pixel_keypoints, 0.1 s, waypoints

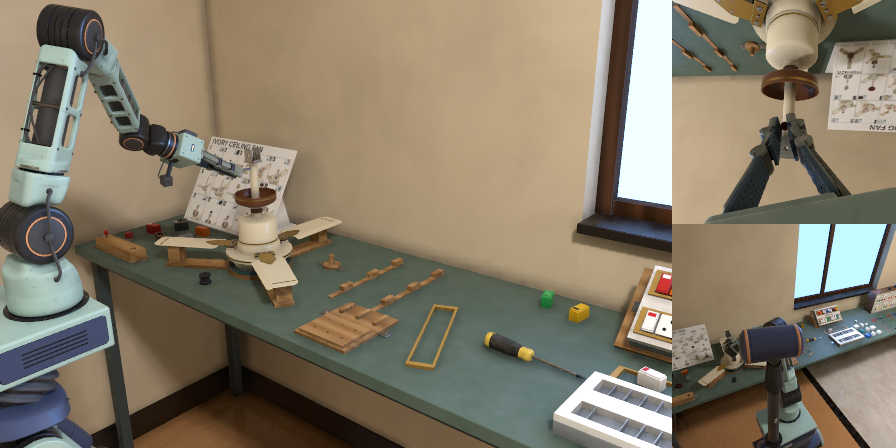R -265 -136 1704, 70 27 66, -70 8 71, 11. Base. Camera 689, -3 -95 -31

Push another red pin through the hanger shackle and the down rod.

R359397503401419504396420501 B500500500
